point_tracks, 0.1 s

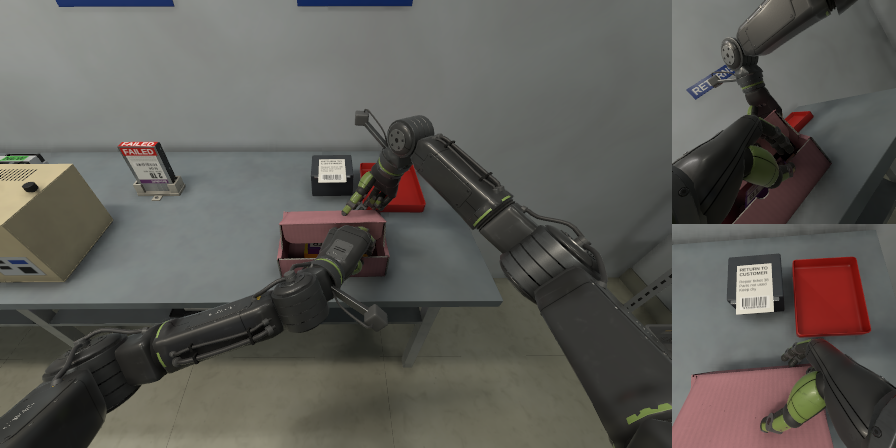R 40 -35 684, -59 75 30, 32 -13 94, 86, tips 15 -8 123, 23 94 125, 4 92 126, -10 40 66, -22 39 59. L 53 66 594, 25 25 93, -38 91 -15, 16, tips 15 -33 124, 24 -61 126, 7 -68 128, -10 -41 66, -21 -39 60. Base. Head -3 44. Camera 544, 0 -72 -70
0: (385.0, 166.7, 0.648)
1: (345.6, 209.8, 0.634)
2: (357.6, 206.2, 0.734)
3: (0.015, -0.008, 0.123)
4: (0.023, 0.094, 0.125)
5: (0.004, 0.092, 0.126)
6: (-0.010, 0.040, 0.066)
7: (-0.022, 0.039, 0.059)
10: (349.0, 244.4, 0.482)
11: (358.0, 263.5, 0.591)
12: (364.4, 247.2, 0.597)
13: (0.015, -0.033, 0.124)
14: (0.024, -0.061, 0.126)
15: (0.007, -0.068, 0.128)
16: (-0.010, -0.041, 0.066)
17: (-0.021, -0.039, 0.060)
base: (0.000, 0.000, 0.000)
head: (-0.051, 0.769)

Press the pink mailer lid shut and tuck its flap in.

0: (384.6, 167.4, 0.647)
1: (346.5, 210.3, 0.642)
2: (356.5, 207.2, 0.725)
3: (0.012, 0.002, 0.124)
4: (0.023, 0.095, 0.126)
5: (0.004, 0.085, 0.125)
6: (-0.010, 0.041, 0.066)
7: (-0.022, 0.039, 0.060)
10: (348.3, 243.5, 0.483)
11: (357.5, 261.4, 0.594)
12: (363.8, 245.4, 0.598)
13: (0.015, -0.034, 0.124)
15: (0.006, -0.066, 0.127)
16: (-0.010, -0.040, 0.066)
